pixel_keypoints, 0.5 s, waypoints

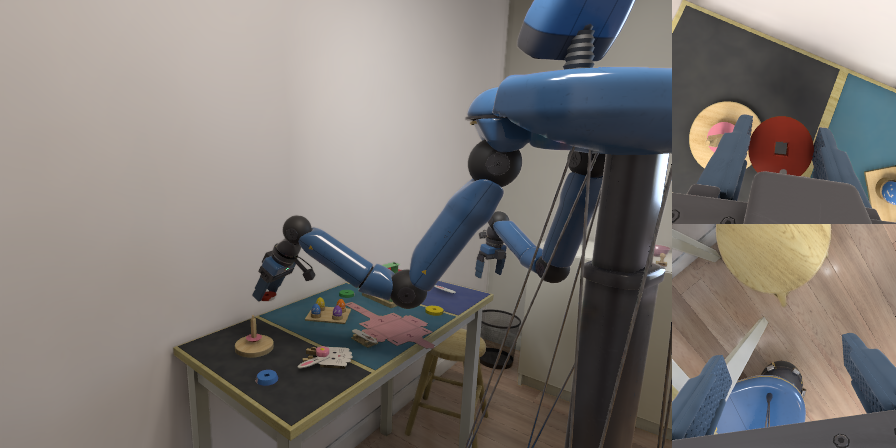R 621 198 1661, -5 94 33, 92 -8 38, 94. L -200 192 1157, -44 79 42, 51 -16 85, 53. Base. Camera 554, 0 -98 -20

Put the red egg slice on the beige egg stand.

R656530500640574500661568500 L429567437426609444406618457 B500500500
